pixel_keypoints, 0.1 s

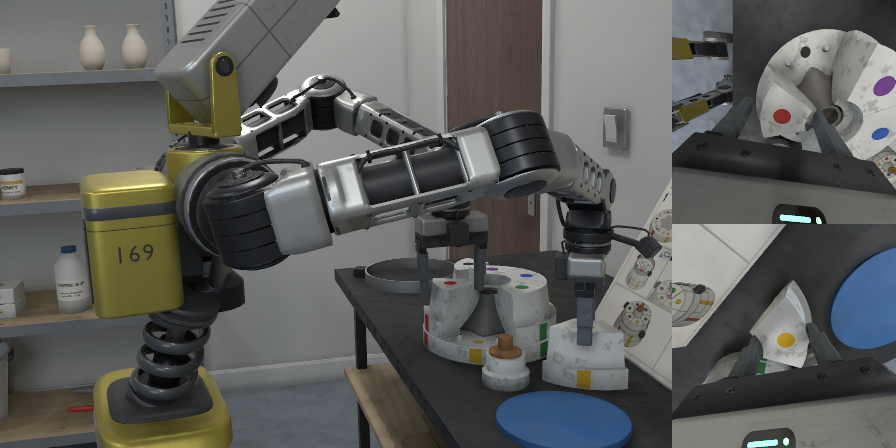R 370 156 1125, 4 98 19, -36 19 -91, 61. L 194 103 1272, 5 98 20, 98 -8 16, 83. Base. Camera 464, -4 -98 -20

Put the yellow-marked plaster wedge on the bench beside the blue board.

R748539500749641509744674491 L613486500633587498594593502 B500500500
